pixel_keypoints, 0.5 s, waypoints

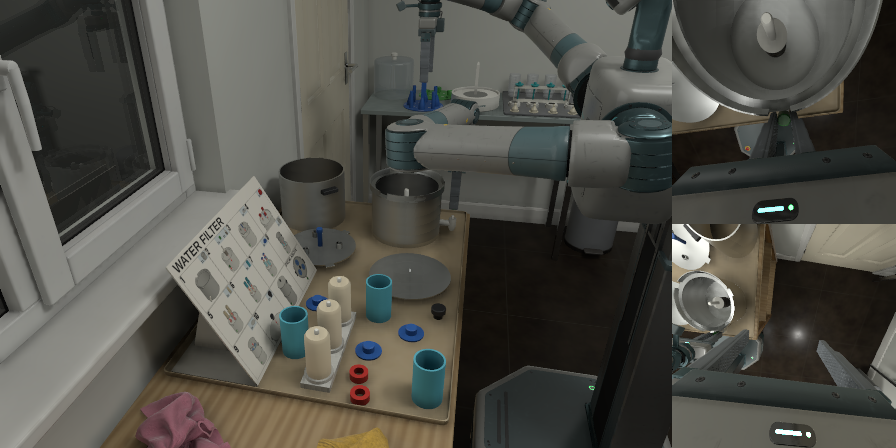R 280 -467 1636, 3 88 48, 25 -47 85, 128. L 335 -61 1503, 2 88 48, 24 -47 85, 23. Base. Camera 790, -3 -88 -48

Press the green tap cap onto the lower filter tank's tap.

R591213500586282500591266500 L619426511616480507615487515 B500500500
